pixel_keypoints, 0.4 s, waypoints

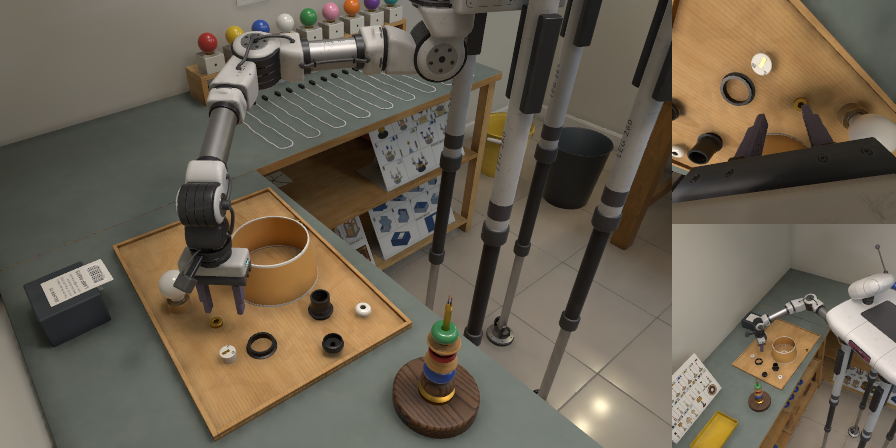R -202 148 946, 3 79 61, -100 -3 9, 48. Base. Camera 762, -3 -79 -61

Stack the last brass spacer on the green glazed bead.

R364553522394627520358625520 B500500500
